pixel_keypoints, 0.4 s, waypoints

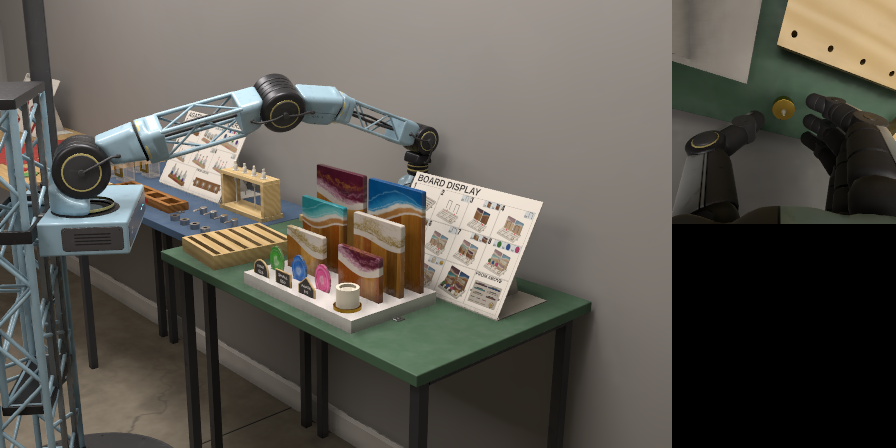R 228 23 2501, -2 95 31, -82 -19 53, 52, tips 0 -39 176, 30 37 178, 0 37 178, -30 37 178. Base. Camera 812, 0 -96 -29

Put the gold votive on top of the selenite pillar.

R579469504589532503565524505t500500500i500500500m500500500r500500500 B500500500
